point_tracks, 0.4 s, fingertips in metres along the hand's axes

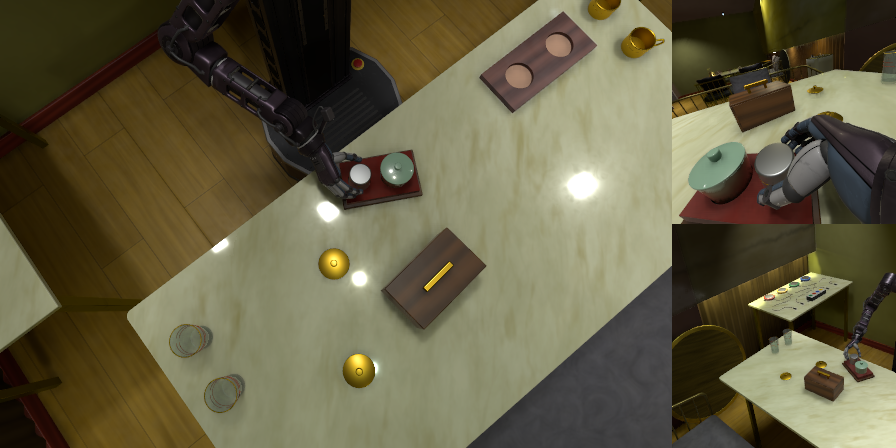R 48 -109 1010, 80 12 59, -1 98 -19, 63, tips 13 1 105, 18 77 105, 3 76 105, -11 75 102, -23 79 90. Base. Camera 1043, -1 -19 -98
0: (312.4, 164.3, 0.940)
1: (356.3, 157.3, 1.018)
2: (356.4, 192.5, 1.002)
3 thumb: (0.013, 0.001, 0.105)
4 index: (0.018, 0.077, 0.105)
5 middle: (0.003, 0.076, 0.105)
6 ring: (-0.011, 0.075, 0.102)
7 little: (-0.023, 0.079, 0.090)
base: (0.000, 0.000, 0.000)

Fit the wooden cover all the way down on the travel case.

0: (313.2, 162.2, 0.917)
1: (357.7, 154.8, 0.996)
2: (358.2, 191.5, 0.980)
3 thumb: (0.013, 0.001, 0.104)
4 index: (0.018, 0.078, 0.105)
5 middle: (0.003, 0.078, 0.105)
6 ring: (-0.011, 0.079, 0.102)
7 little: (-0.023, 0.080, 0.090)
